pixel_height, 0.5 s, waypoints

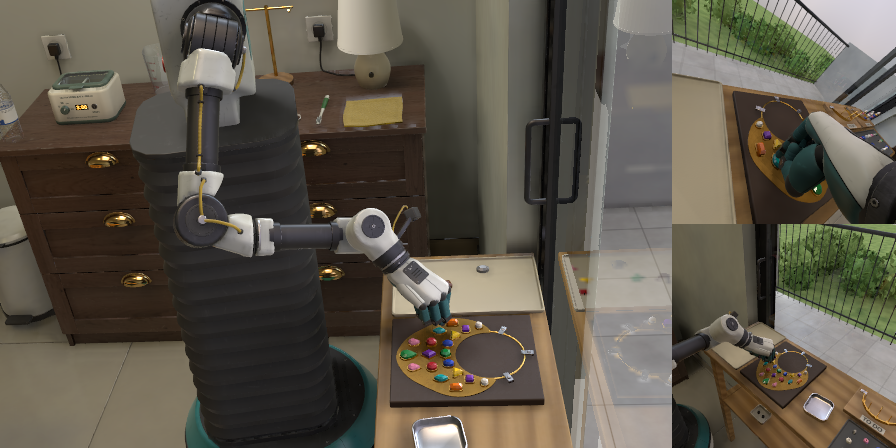R 91 1039 1243, 17 98 -1, 72 -13 -68, 0, tips 21 44 80, 17 48 125, 6 43 74, -10 40 67, -22 39 60. Base. Camera 1086, -6 54 84, 99 10 0

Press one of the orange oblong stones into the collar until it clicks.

R447321028501501502500t500500500i500499500m500500500r500500500l500500500 B501500500
